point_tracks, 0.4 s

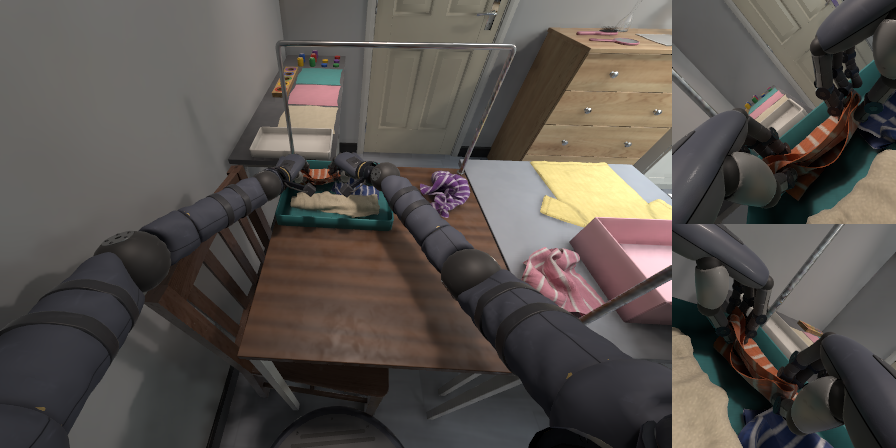R -2 -148 833, -31 27 91, -51 -86 8, 0, tips 16 42 122, 21 57 125, 4 56 125, -12 53 122, -27 55 109. L -102 -149 834, 14 20 97, -24 96 -17, 0, tips 16 -43 122, 21 -58 125, 3 -58 125, -13 -52 122, -27 -55 109. Base. Head -4 48. Camera 1347, 0 -67 -74
0: (347.6, 158.0, 0.723)
1: (336.0, 179.3, 0.832)
2: (332.8, 174.0, 0.833)
3: (0.016, 0.042, 0.122)
4: (0.021, 0.057, 0.125)
5: (0.004, 0.056, 0.125)
6: (-0.012, 0.053, 0.122)
7: (-0.027, 0.055, 0.109)
10: (291.7, 159.8, 0.718)
11: (302.3, 179.2, 0.832)
12: (303.9, 173.4, 0.836)
13: (0.016, -0.043, 0.122)
14: (0.021, -0.058, 0.125)
15: (0.003, -0.058, 0.125)
16: (-0.013, -0.052, 0.122)
17: (-0.027, -0.055, 0.109)
base: (0.000, 0.000, 0.000)
head: (-0.071, 0.838)

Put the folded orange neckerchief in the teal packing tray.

0: (345.4, 161.4, 0.717)
1: (335.7, 184.9, 0.824)
2: (332.3, 179.8, 0.827)
3: (0.016, 0.047, 0.120)
4: (0.020, 0.052, 0.123)
5: (0.004, 0.055, 0.124)
10: (291.6, 162.8, 0.713)
11: (301.5, 184.9, 0.825)
12: (303.3, 179.1, 0.830)
13: (0.016, -0.050, 0.120)
14: (0.021, -0.050, 0.123)
15: (0.004, -0.055, 0.124)
16: (-0.013, -0.053, 0.122)
